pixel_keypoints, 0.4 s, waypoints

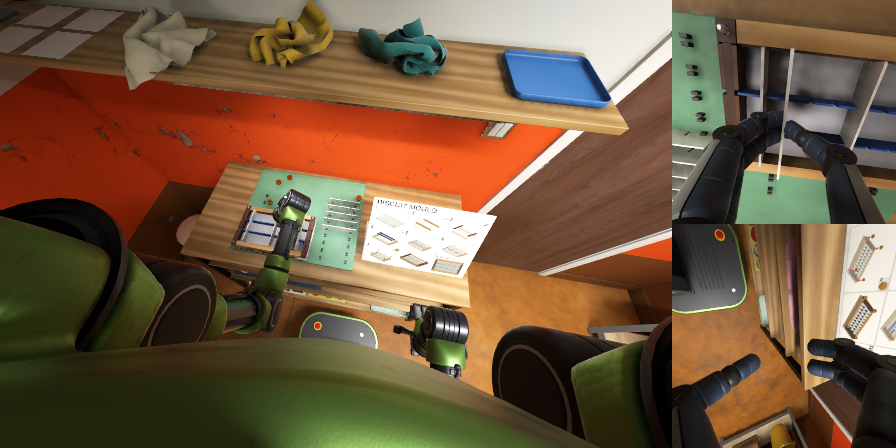R 247 317 717, 7 10 99, 17 -98 8, 45, tips 0 -32 130, 12 31 130, -12 30 130. L -188 27 958, 6 47 88, -98 -12 13, 0, tips 0 8 145, 12 -8 146, -12 -8 146. Base. Camera 1754, 0 -46 -89

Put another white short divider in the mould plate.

R588669500574659501577632499t500500499i500500500m500500500 L449489513t500490495i500508496m500508496 B500500500
